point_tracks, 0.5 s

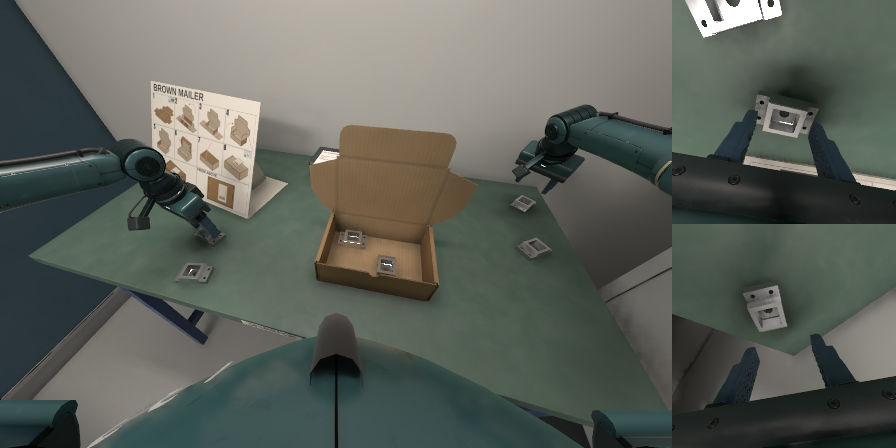R 551 -114 626, 37 41 84, -60 -59 55, 58. L -329 9 562, 8 58 81, -88 -34 33, 58. Base. Head 0 46. Camera 446, 0 -70 -72
0: (550.7, 153.5, 0.526)
1: (547.7, 189.1, 0.605)
2: (517.4, 175.5, 0.648)
10: (171.6, 193.9, 0.464)
11: (193.4, 221.3, 0.574)
12: (214.8, 232.0, 0.549)
base: (0.000, 0.000, 0.000)
head: (0.001, 0.798)

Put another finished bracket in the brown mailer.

0: (550.9, 153.5, 0.526)
1: (547.9, 189.1, 0.604)
2: (517.6, 175.5, 0.647)
10: (174.7, 198.7, 0.473)
11: (200.8, 227.3, 0.577)
12: (211.2, 232.5, 0.564)
